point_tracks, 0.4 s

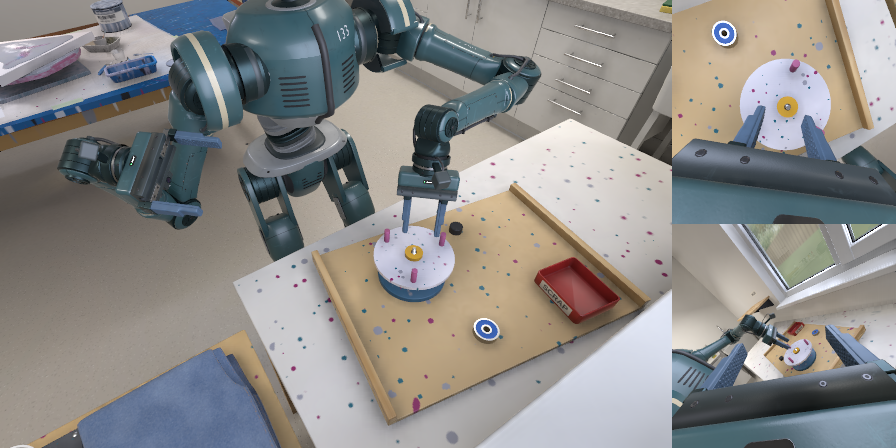R -210 -77 610, 99 13 -11, -16 93 -32, 110. L 173 8 778, -3 90 44, -97 -12 19, 52. Base. Camera 722, -6 -70 -72
0: (132.5, 166.2, 0.623)
1: (213.1, 139.2, 0.631)
2: (191.2, 212.3, 0.589)
10: (428.3, 170.2, 0.726)
11: (402.5, 224.7, 0.785)
12: (438.5, 229.1, 0.772)
base: (0.000, 0.000, 0.000)

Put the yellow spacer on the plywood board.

10: (423.3, 174.3, 0.722)
11: (397.1, 228.7, 0.781)
12: (433.0, 234.7, 0.763)
